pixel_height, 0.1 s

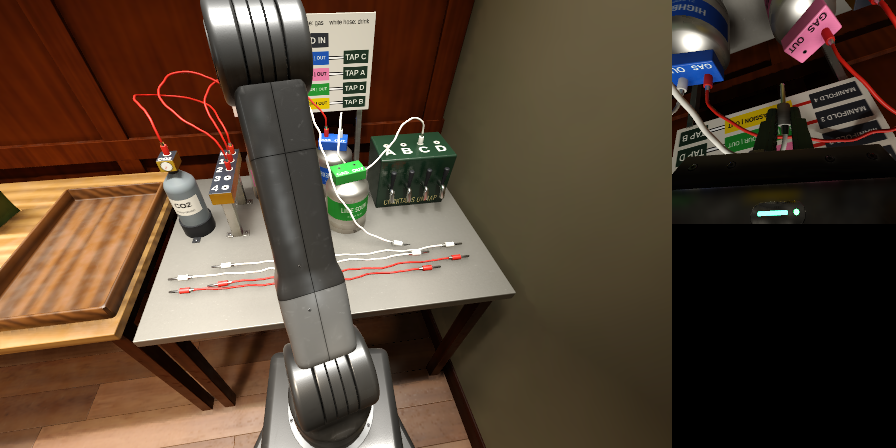R -163 329 843, -10 80 60, -99 -14 3, 15. Base. Head -2 45. Camera 697, 0 71 71, 100 0 0

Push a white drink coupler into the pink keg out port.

R268102339511490492485 B500500500
